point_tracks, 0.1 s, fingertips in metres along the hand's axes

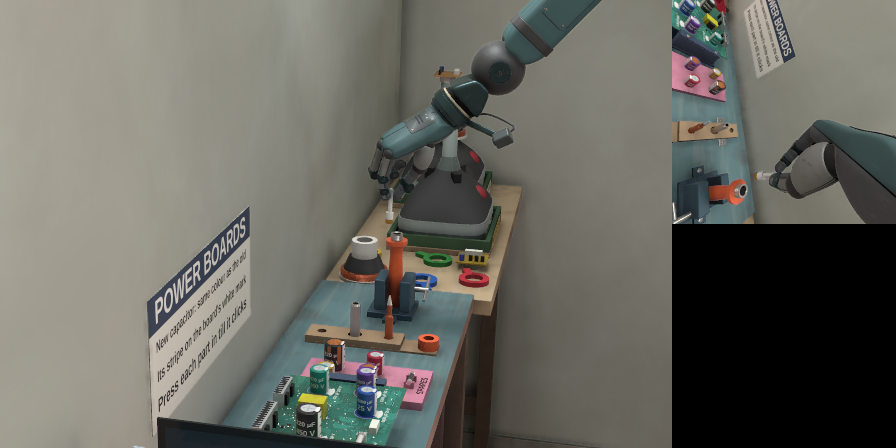R 84 -47 1649, -21 78 58, -93 1 -35, 0, tips 15 38 124, 16 56 125, 6 44 74. Camera 657, 2 -95 -31
0: (412.2, 123.1, 1.579)
1: (397.9, 191.2, 1.653)
2: (385.5, 191.3, 1.646)
3 thumb: (0.015, 0.038, 0.124)
4 index: (0.016, 0.056, 0.125)
5 middle: (0.006, 0.044, 0.074)

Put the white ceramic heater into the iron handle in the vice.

0: (417.7, 127.0, 1.592)
1: (404.3, 194.4, 1.666)
2: (391.9, 194.4, 1.659)
4 index: (0.016, 0.055, 0.125)
